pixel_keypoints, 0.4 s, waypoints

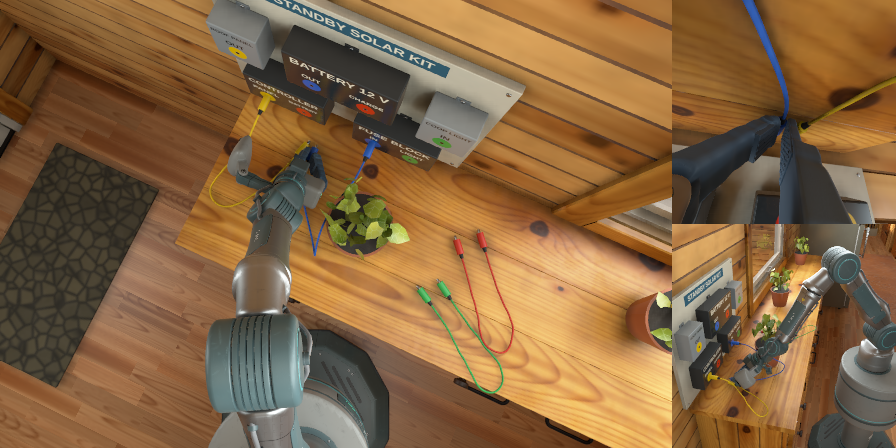R -62 -145 1168, 19 -53 82, -91 -41 -5, 7. Base. Camera 1154, 0 -14 -99

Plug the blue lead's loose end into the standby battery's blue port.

R457437500481405501461391500 B500500500
